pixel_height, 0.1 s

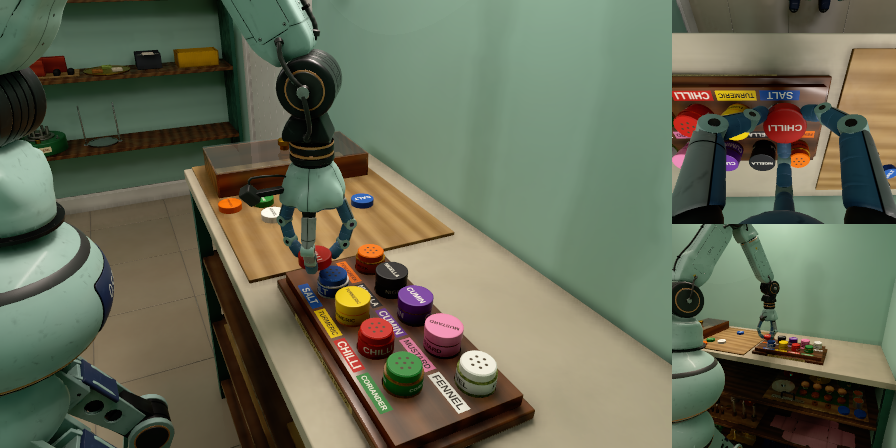R -31 393 634, 0 100 1, 11 -1 99, 42, tips 0 -28 146, 26 15 146, -26 15 146. Base. Camera 494, 0 47 88, 100 0 0

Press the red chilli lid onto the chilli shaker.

R334270102498500499485t500524489i469483483m530482483
